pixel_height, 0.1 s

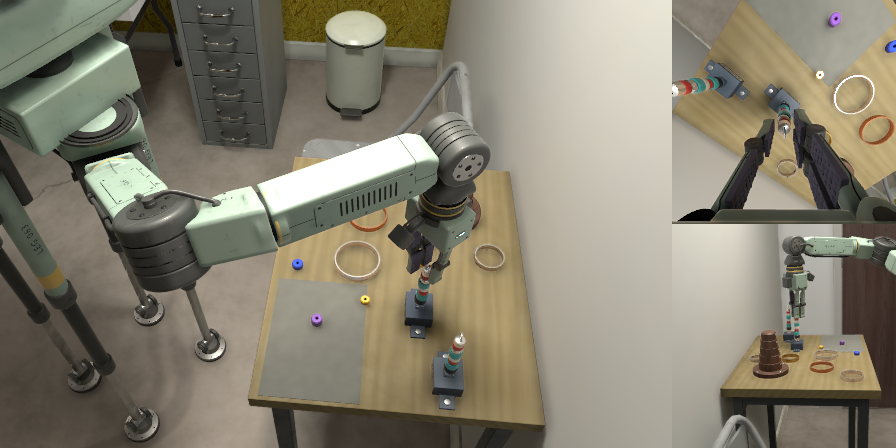R 150 736 532, 0 100 0, -60 0 80, 23. Base. Camera 875, 1 77 64, 100 -1 0

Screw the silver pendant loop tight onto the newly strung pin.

R428265139500458500500
